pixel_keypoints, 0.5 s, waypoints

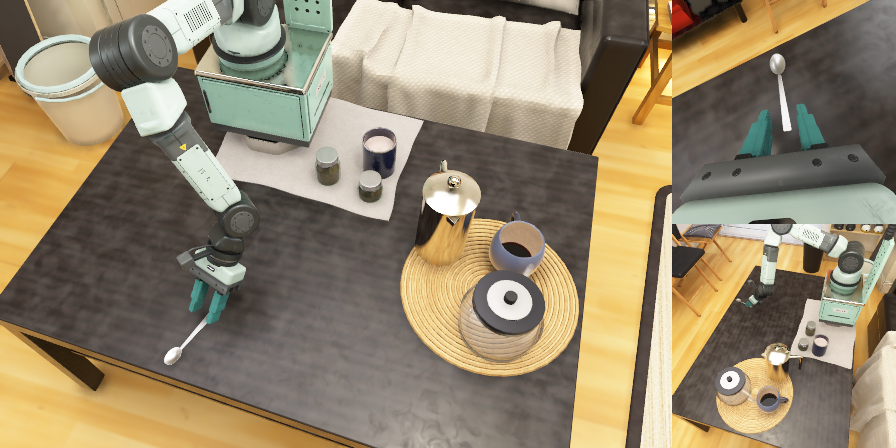R -263 174 1114, -35 87 35, -82 -46 34, 36. Camera 1047, -3 -56 -83

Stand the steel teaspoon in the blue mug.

R386559513374637518367630506
